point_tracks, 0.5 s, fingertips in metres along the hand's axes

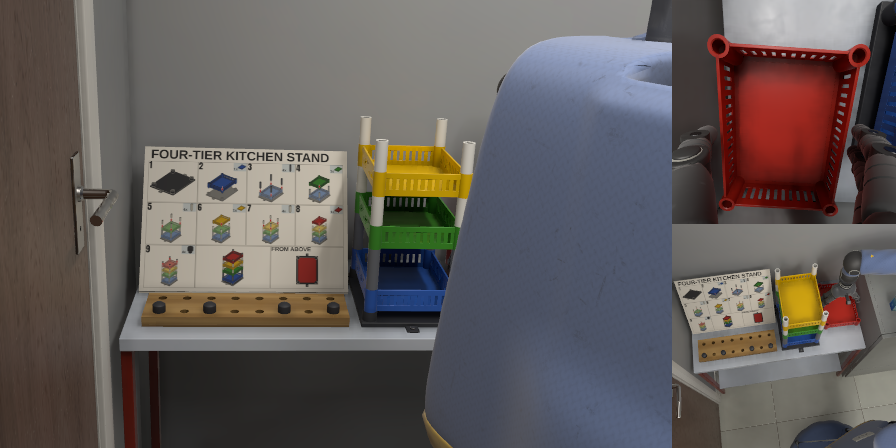R 347 77 1648, -4 95 31, -100 -2 -9, 152, tips 0 -98 173, 15 97 175, -15 97 175. Camera 641, 5 -95 -31
0: (505.4, 205.1, 1.611)
1: (539.0, 260.1, 1.655)
2: (459.1, 259.1, 1.641)
3 thumb: (0.000, -0.098, 0.173)
4 index: (0.015, 0.097, 0.175)
5 middle: (-0.015, 0.097, 0.175)

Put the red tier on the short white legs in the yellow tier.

0: (504.4, 211.3, 1.620)
1: (536.8, 265.8, 1.664)
2: (459.0, 264.7, 1.650)
3 thumb: (0.000, -0.084, 0.179)
4 index: (0.015, 0.085, 0.179)
5 middle: (-0.015, 0.084, 0.179)
